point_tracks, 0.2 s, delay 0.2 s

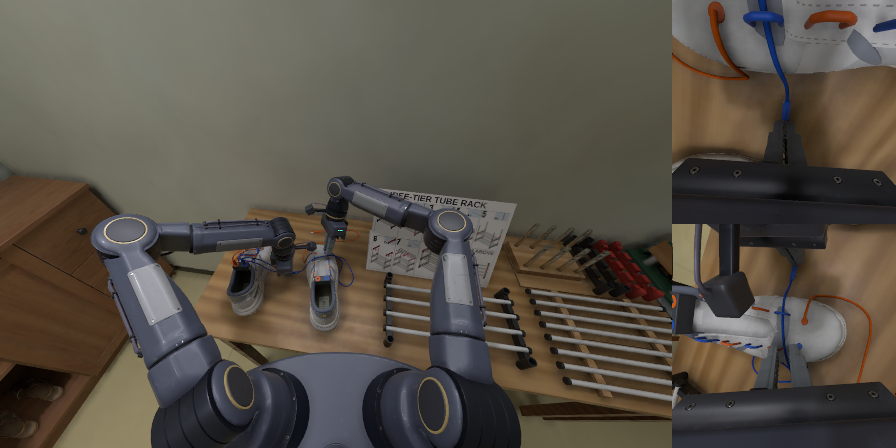R -28 88 771, -20 88 43, -36 -47 81, 13. L -170 171 794, -7 66 75, 8 75 -65, 2. Base. Head 0 49. Camera 1537, 0 -66 -75
0: (333.8, 217.3, 0.720)
1: (328.5, 251.1, 0.758)
2: (325.4, 245.8, 0.784)
10: (283.6, 252.3, 0.703)
11: (286.9, 274.0, 0.786)
12: (287.3, 268.5, 0.801)
base: (0.000, 0.000, 0.000)
head: (-0.001, 0.849)

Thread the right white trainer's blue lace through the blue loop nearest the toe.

0: (333.8, 217.3, 0.719)
1: (328.5, 251.2, 0.757)
2: (325.3, 245.8, 0.784)
10: (279.2, 236.5, 0.643)
11: (282.0, 261.3, 0.728)
12: (282.4, 256.0, 0.740)
head: (0.001, 0.849)
